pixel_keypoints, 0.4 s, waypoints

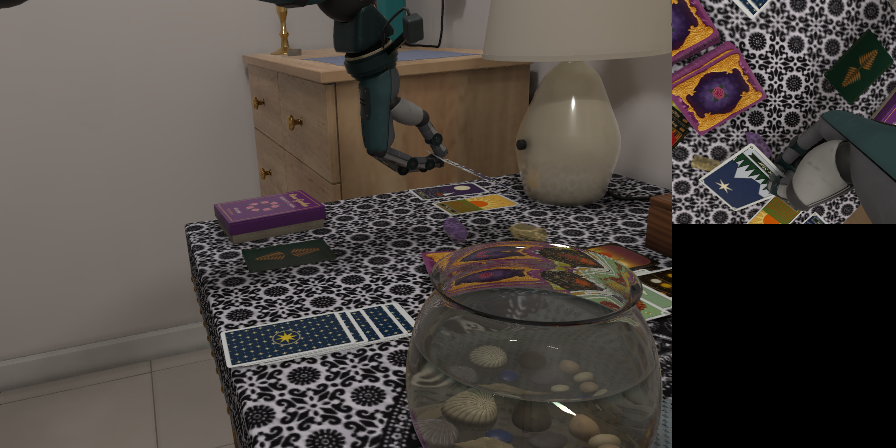R 129 -89 790, 82 39 42, -50 85 19, 0, tips 15 41 123, 21 52 124, 4 53 125. Base. Camera 290, -6 -95 -32

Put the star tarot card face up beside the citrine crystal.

R524332499603384499593409500t501505498i500496498m500497498 B566500500
